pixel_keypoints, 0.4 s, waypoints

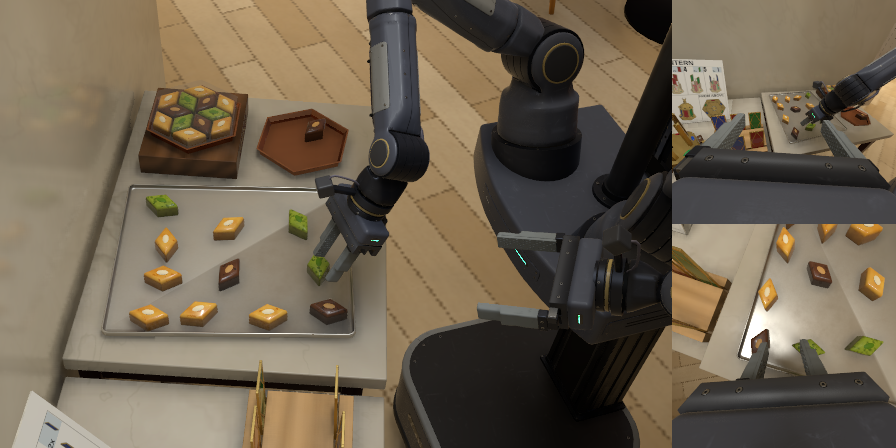R -13 61 1338, -47 71 53, -38 -70 61, 45. L 203 63 1049, -92 -7 39, 33 -70 64, 110. Base. Camera 1104, 6 -68 -73

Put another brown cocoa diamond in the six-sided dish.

R530518480501620480485575481 L758588500670519500649633500
